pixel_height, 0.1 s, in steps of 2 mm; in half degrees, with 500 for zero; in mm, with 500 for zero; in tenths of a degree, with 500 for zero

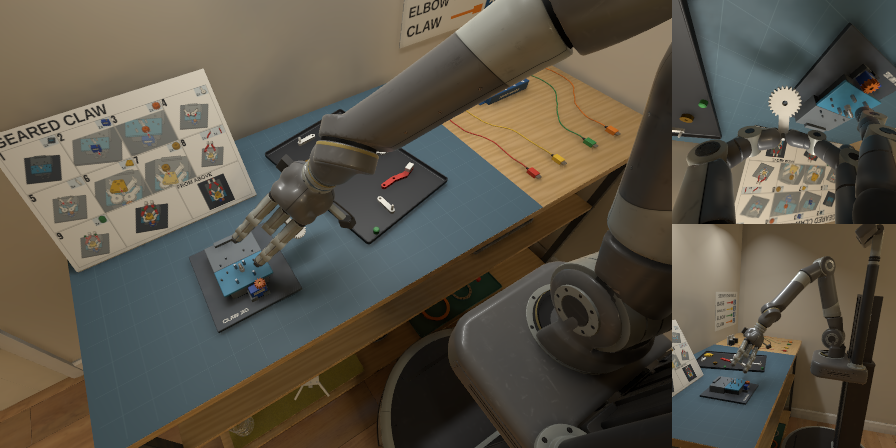R -130 571 451, -49 84 24, -53 -7 -84, 5, tips 0 -16 159, 30 100 174, 0 12 161, -30 95 176. Base. Camera 1474, -3 80 60, 100 4 0

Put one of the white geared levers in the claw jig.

R260227452496495498495t500508496i500498501m500487493r500500500
